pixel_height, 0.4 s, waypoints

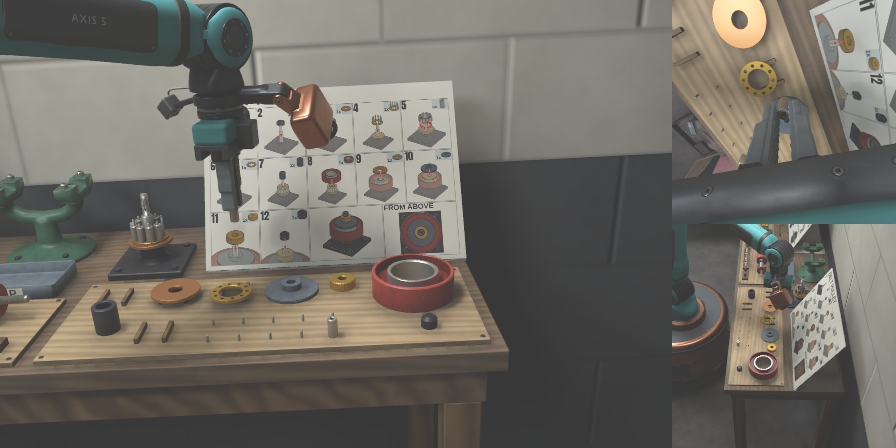R -163 280 840, 1 100 0, 16 0 99, 12. Camera 418, -2 36 93, 100 5 0

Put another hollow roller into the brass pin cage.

R154169157500499501488
